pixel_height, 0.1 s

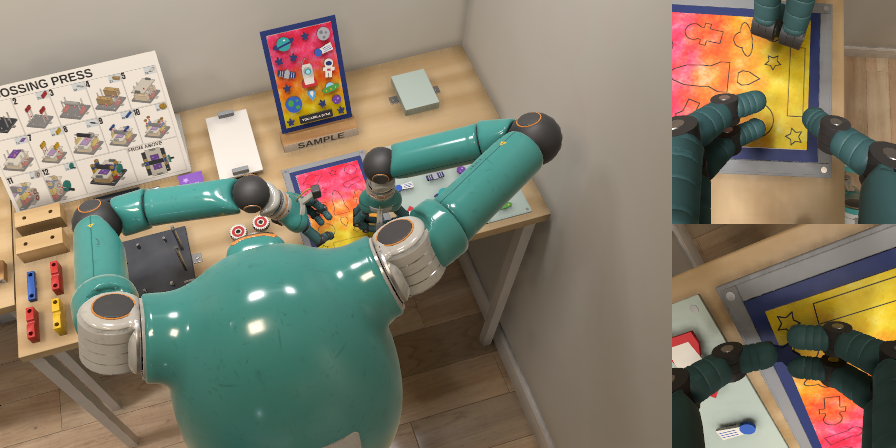R 38 1356 828, 0 100 1, -100 0 1, 6, tips 0 -13 129, 12 10 130, -12 10 130. L -81 1306 801, 56 81 17, 28 1 -96, 26, tips 0 22 145, 12 -21 146, -12 -21 147. Base. Camera 1381, -4 85 53, 100 4 0

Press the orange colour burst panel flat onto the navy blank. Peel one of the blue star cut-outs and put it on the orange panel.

R378230016500497500494t500502499i500498499m500499499 L324226075500500500501t500500500i500499500m500499500 B500500500
